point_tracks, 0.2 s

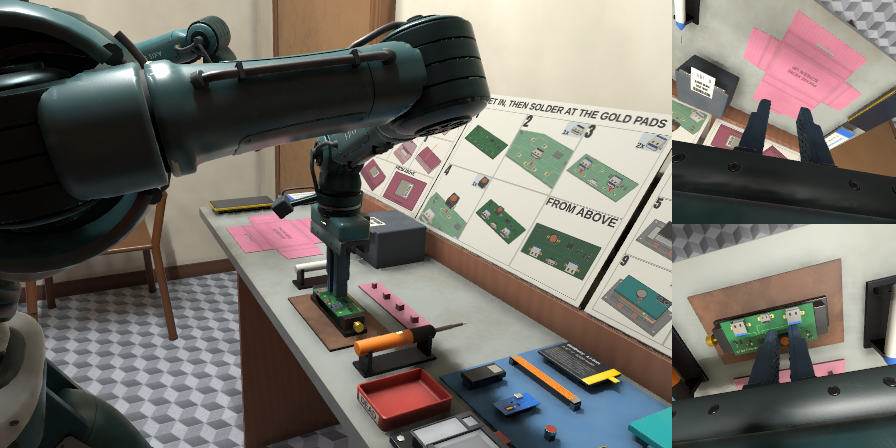R 2 96 794, -2 95 32, -42 -30 86, 11. L -164 -157 1006, 30 85 44, -65 -16 75, 29. Base. Camera 388, 2 -95 -32
0: (338.1, 211.0, 0.756)
1: (340.7, 289.3, 0.781)
2: (332.2, 281.2, 0.808)
10: (227.3, 83.4, 0.953)
11: (244.8, 142.0, 1.025)
12: (258.1, 143.2, 0.988)
base: (0.000, 0.000, 0.000)

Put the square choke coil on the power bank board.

0: (338.2, 211.5, 0.757)
1: (340.4, 289.4, 0.782)
2: (332.6, 282.0, 0.807)
10: (239.8, 100.4, 0.953)
11: (260.3, 155.8, 1.028)
12: (273.1, 157.8, 0.990)
